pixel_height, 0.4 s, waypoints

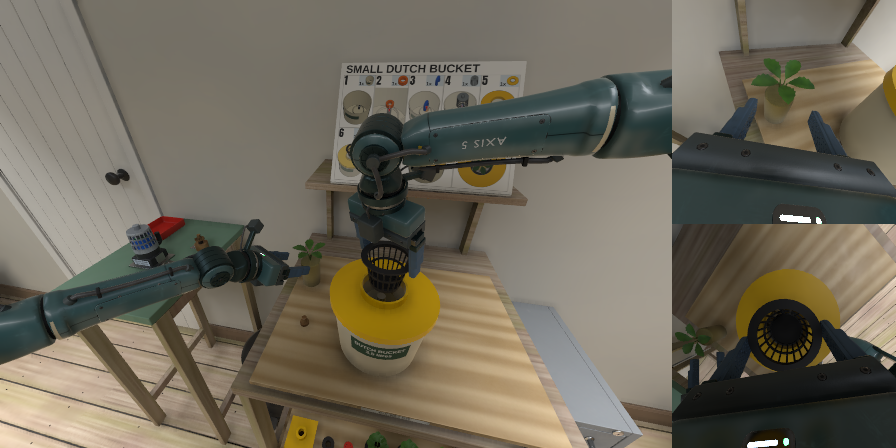R 93 272 349, 20 96 19, 69 0 -73, 96. L -106 403 486, 58 49 65, 74 1 -67, 72. Base. Camera 529, 0 51 86, 100 0 0

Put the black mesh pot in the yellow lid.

R384275208500501500498 L293262126 B500500500
